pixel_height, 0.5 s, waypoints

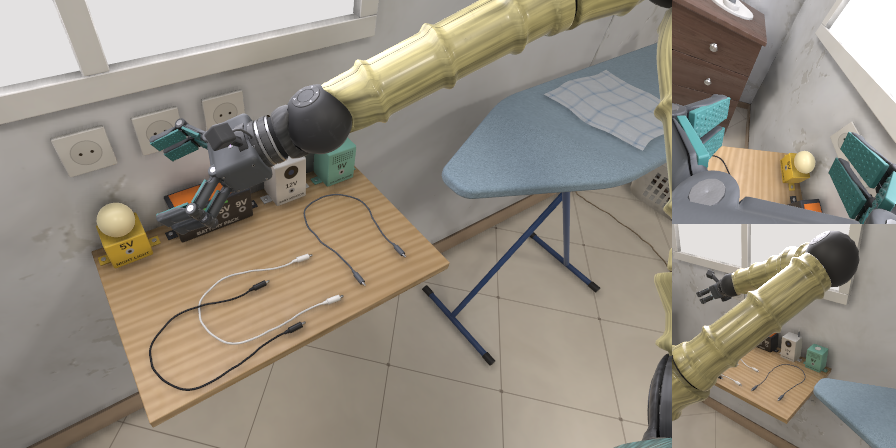R -211 423 450, -90 41 -15, -27 -25 93, 112. Camera 752, 4 73 68, 100 -6 0

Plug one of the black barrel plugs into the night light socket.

R169242243502477469501
